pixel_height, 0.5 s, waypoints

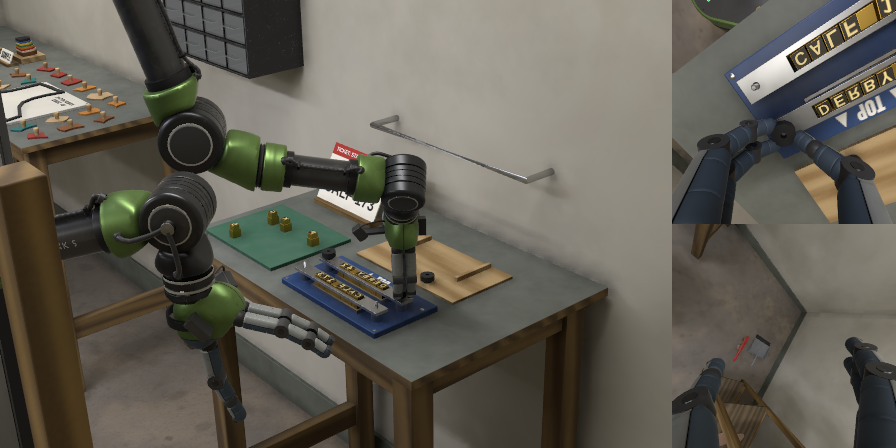R -98 659 1033, 67 74 -8, 74 -67 -9, 126, tips 0 -75 146, 12 74 147, -12 74 147. L 81 841 1592, 0 100 -2, -3 2 100, 15, tips 0 18 144, 12 -17 146, -12 -12 145. Base. Camera 888, -2 41 91, 100 4 0

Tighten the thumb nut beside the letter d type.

R276376229500500500500i500500500m500500500 L400288046502638500501t500502500i500498500m500498500
